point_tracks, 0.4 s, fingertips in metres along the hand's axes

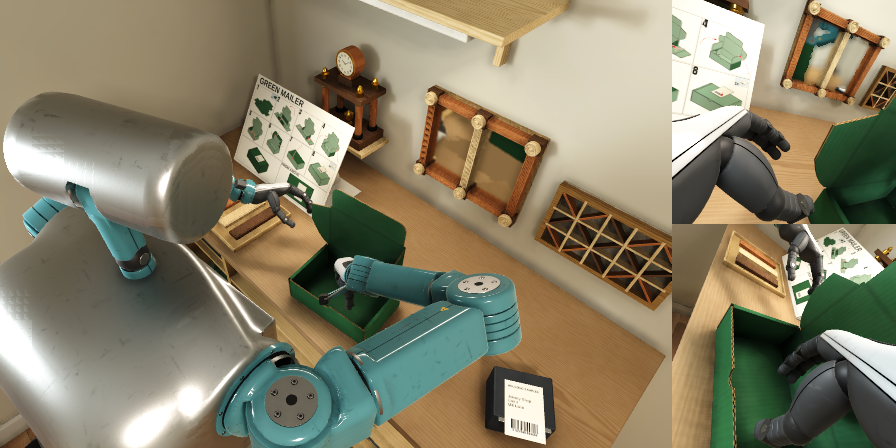R 22 162 1088, 0 69 72, -21 -71 67, 58, tips 15 10 124, 21 83 126, 4 83 125. L -95 -23 1220, 68 73 -1, -62 57 -54, 58, tips 15 -11 124, 21 -83 125, 4 -83 125. Base. Camera 1000, 0 -69 -73
0: (345.1, 259.5, 1.001)
1: (347.9, 305.2, 1.062)
2: (340.7, 278.4, 1.114)
3 thumb: (0.015, 0.010, 0.124)
4 index: (0.021, 0.083, 0.126)
5 middle: (0.004, 0.083, 0.125)
10: (268.7, 181.1, 1.221)
11: (289.5, 222.5, 1.199)
12: (308.8, 206.2, 1.241)
13 thumb: (0.015, -0.011, 0.124)
14 index: (0.021, -0.083, 0.125)
15 middle: (0.004, -0.083, 0.125)
base: (0.000, 0.000, 0.000)

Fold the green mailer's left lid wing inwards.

0: (351.5, 268.1, 1.077)
1: (353.6, 310.2, 1.138)
2: (346.7, 284.8, 1.190)
3 thumb: (0.014, 0.010, 0.124)
4 index: (0.021, 0.084, 0.126)
5 middle: (0.004, 0.084, 0.125)
10: (294.6, 181.1, 1.228)
11: (315.7, 222.3, 1.207)
12: (334.0, 206.0, 1.250)
